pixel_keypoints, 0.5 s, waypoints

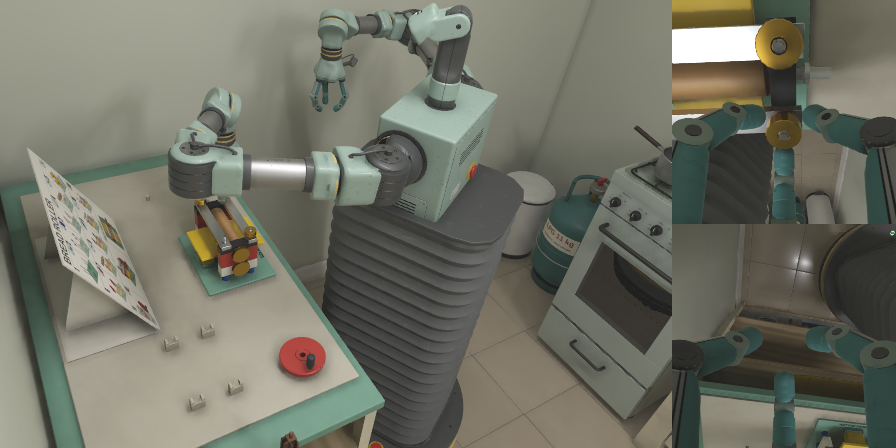R -26 -355 1706, -8 77 64, 18 64 -75, 40, tips 0 -28 147, 24 14 147, -24 14 146. L -280 -80 1444, -9 77 63, -84 -40 37, 34, tips 0 25 147, 21 -13 147, -22 -13 147. Base. Camera 1847, 9 -77 -63

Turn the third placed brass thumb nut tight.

R493264500t500500500i500500500m500501500 L387391500378456483400446517t500500500i500500500m501500500 B500500500
